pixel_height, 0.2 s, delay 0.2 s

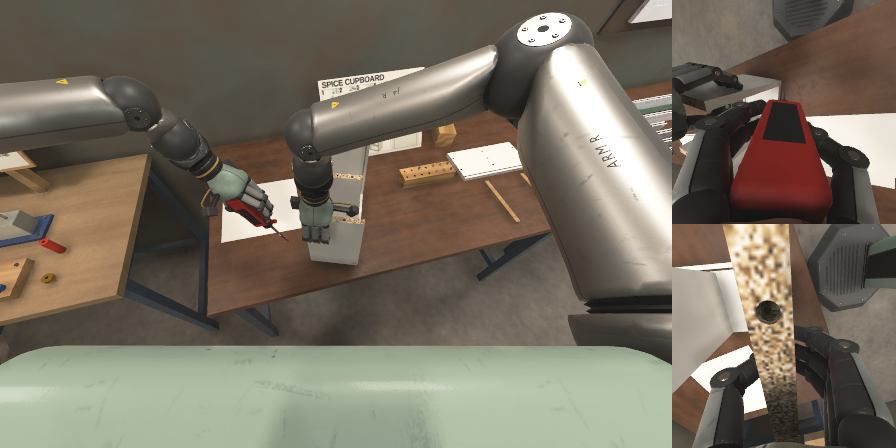R -44 558 331, -1 100 0, -12 0 -99, 9, tips 0 -13 144, 23 14 146, 0 14 146, -23 14 146. L -195 500 352, 41 91 -7, -90 42 10, 35, tips 0 24 144, 23 -28 147, 0 -28 147, -23 12 137. Base. Head 0 57. Camera 736, 0 84 54, 100 0 0

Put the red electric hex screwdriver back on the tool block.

R318230180501500500491t500536475i500480491m500479491r500477489 L257212236500500500485t500463479i500527490m500529490r500500500 B500500500
